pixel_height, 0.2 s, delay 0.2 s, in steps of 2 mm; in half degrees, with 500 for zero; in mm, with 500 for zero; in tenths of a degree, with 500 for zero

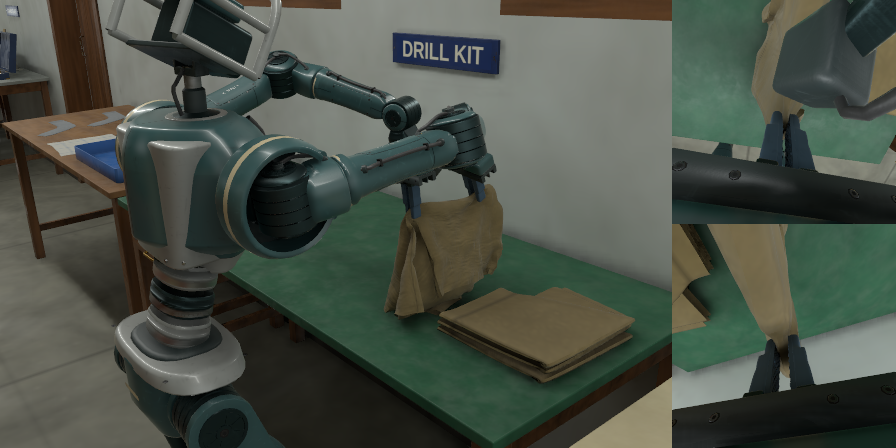R 298 483 1454, 29 89 36, -61 -11 78, 11. L 144 479 1340, 11 99 2, 58 -5 -81, 5. Base. Camera 1519, -1 35 94, 100 4 0

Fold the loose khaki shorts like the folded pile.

R459180531500500501495 L395196534500500504495 B500500500
